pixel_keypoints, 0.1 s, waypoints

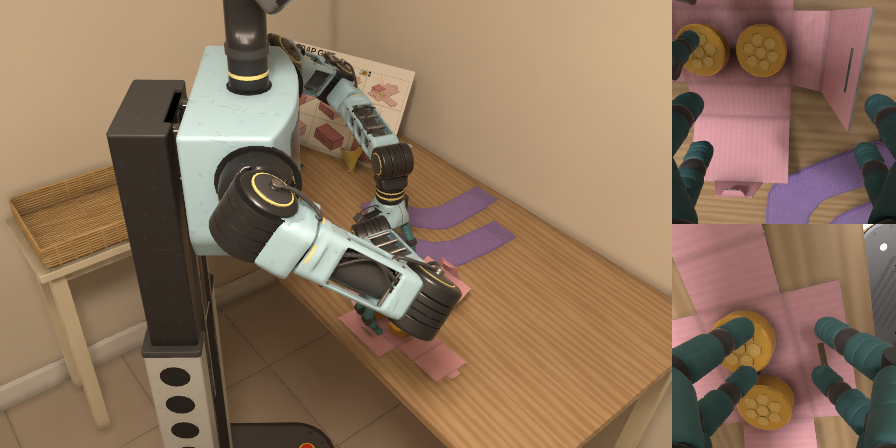R 106 198 1348, 17 79 59, -91 35 -21, 37, tips 19 -26 131, 19 27 131, -19 27 131, -19 -27 131. L 109 55 1400, -1 81 58, -61 -47 64, 101, tips 18 59 132, 19 -58 131, -19 -58 132, -19 58 131. Base. Camera 1032, 3 -79 -61

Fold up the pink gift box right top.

R530581491548641487532650492t500510500i500489500m500489500r500510500 L576485499552533501593576496t500504500i500496499m500496499r500505500 B500500500
